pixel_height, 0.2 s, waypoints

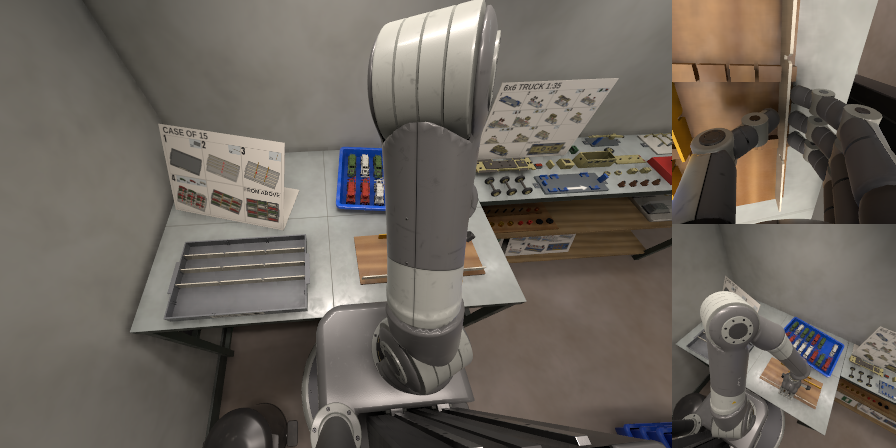R 273 729 300, 2 98 -21, 8 -21 -97, 9, tips 0 -17 176, 30 15 179, 0 15 178, -30 16 178. Base. Head -5 57. Camera 770, 0 84 54, 100 0 0

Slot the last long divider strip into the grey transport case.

R424269040500500500499t500502500i500497500m500498500r500498500 B500500500
